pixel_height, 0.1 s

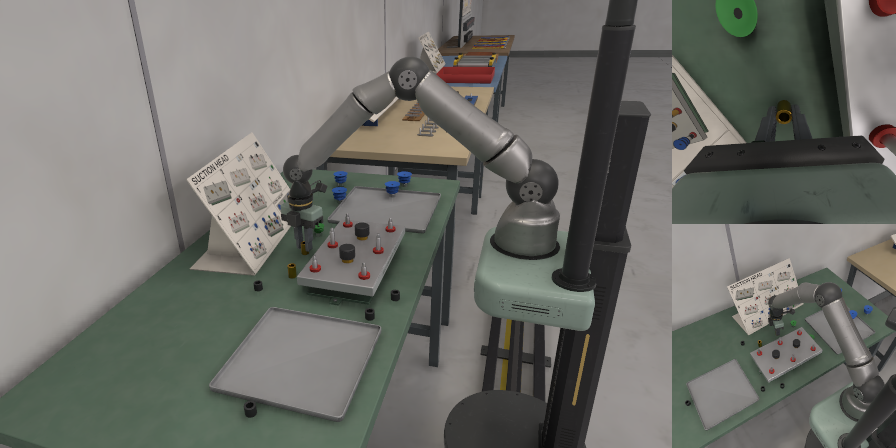R -122 672 1263, 0 100 0, 82 0 -57, 21. Base. Camera 700, -2 44 90, 100 5 0

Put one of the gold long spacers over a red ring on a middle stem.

R303239043500500500479 B500500500
